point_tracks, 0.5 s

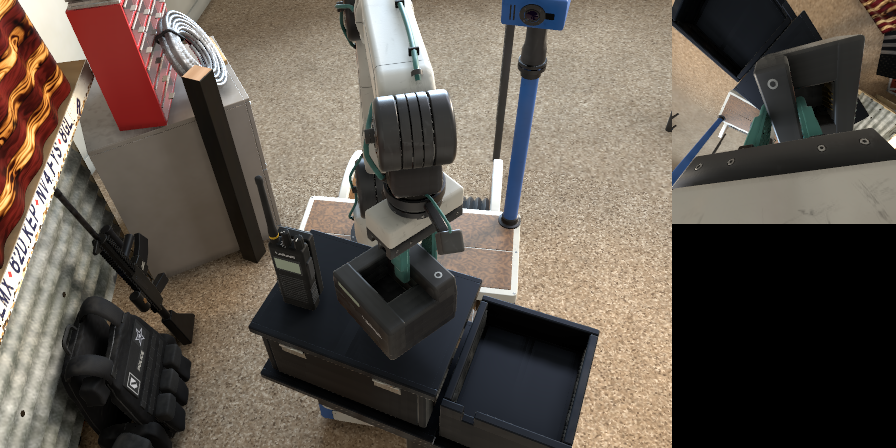R 104 51 813, 11 66 74, -82 49 -31, 34. Camera 1952, -11 -67 -73
0: (413.6, 198.5, 0.724)
1: (431.0, 251.6, 0.821)
2: (398.5, 272.9, 0.804)

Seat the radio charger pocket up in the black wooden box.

0: (474.1, 189.9, 0.666)
1: (477.3, 259.9, 0.753)
2: (460.4, 260.2, 0.756)
